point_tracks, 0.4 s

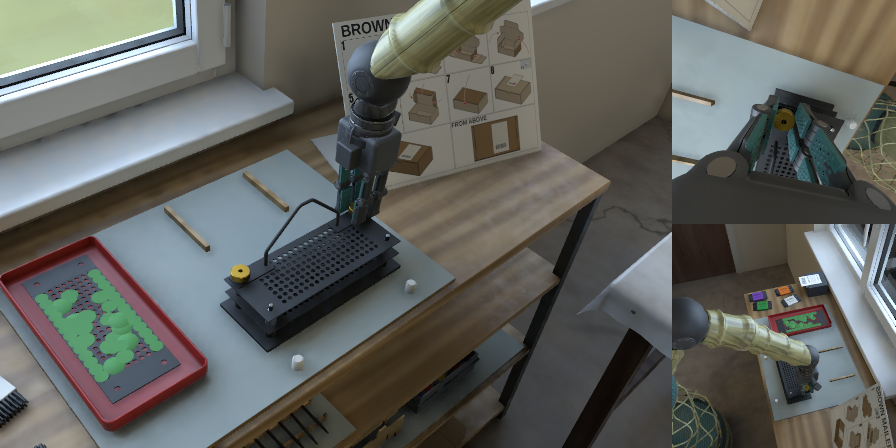R 35 -32 1108, -10 74 66, 67 54 -51, 24. Base. Camera 798, 9 -74 -66
0: (367.4, 139.5, 1.029)
1: (347.8, 195.4, 1.119)
2: (367.0, 210.3, 1.097)
base: (0.000, 0.000, 0.000)

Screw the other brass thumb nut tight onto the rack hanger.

0: (366.7, 138.9, 1.028)
1: (340.0, 198.9, 1.110)
2: (374.5, 206.4, 1.104)
